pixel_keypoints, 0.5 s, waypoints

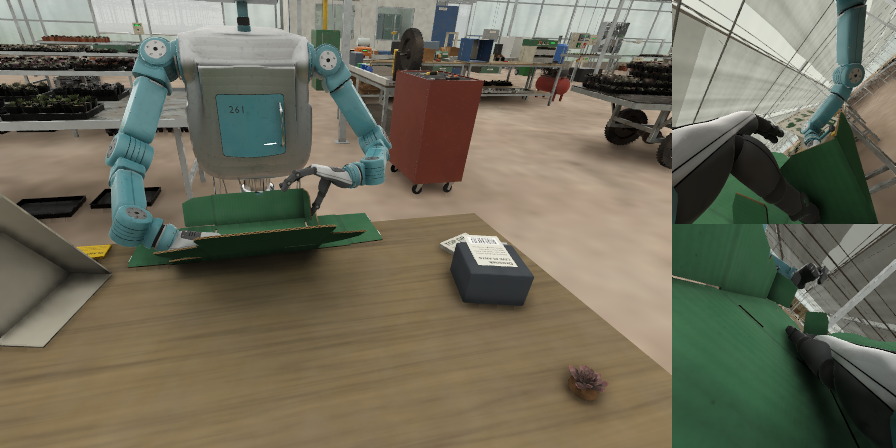R -271 109 838, 34 78 52, 92 -39 -2, 30, tips 56 104 75, 27 144 97, 4 154 101. L -94 -63 878, -68 74 -4, 52 52 68, 96, tips 16 14 122, 22 -106 124, 5 -106 125. Base. Camera 1287, 3 -87 -49

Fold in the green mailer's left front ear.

R364514510381575509394568511t500500500i499489511m499487513 L472413491454481503422441517t498496500i500500500 B500500500
